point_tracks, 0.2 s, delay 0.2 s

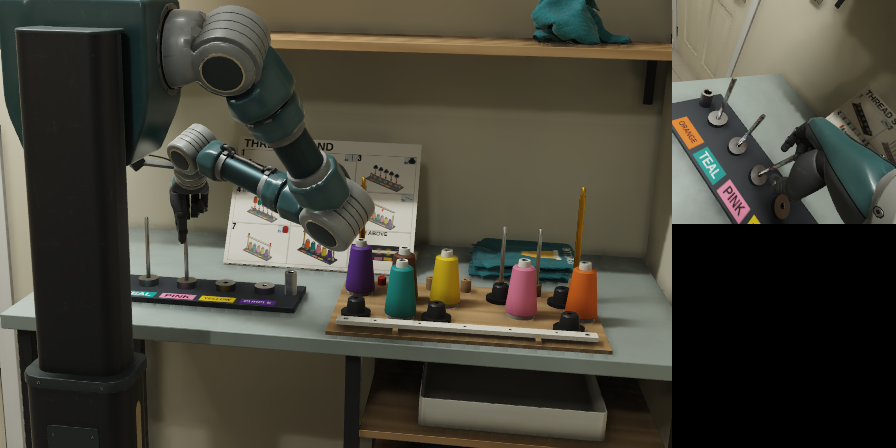R -305 15 1748, -5 94 33, -23 -33 91, 23, tips 15 20 124, 15 73 126, 6 44 71, -10 40 66, -22 40 59. Base. Camera 602, 2 -97 -26
0: (179.7, 172.0, 1.708)
1: (181.1, 234.3, 1.728)
2: (179.5, 226.8, 1.768)
3: (0.015, 0.020, 0.124)
4: (0.015, 0.073, 0.126)
5: (0.006, 0.044, 0.071)
6: (-0.010, 0.040, 0.066)
7: (-0.022, 0.040, 0.059)
base: (0.000, 0.000, 0.000)

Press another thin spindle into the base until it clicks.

0: (179.7, 158.5, 1.701)
1: (181.1, 221.1, 1.720)
2: (179.5, 214.5, 1.759)
3: (0.015, 0.021, 0.124)
4: (0.015, 0.072, 0.126)
5: (0.006, 0.044, 0.075)
6: (-0.010, 0.041, 0.066)
7: (-0.021, 0.039, 0.058)
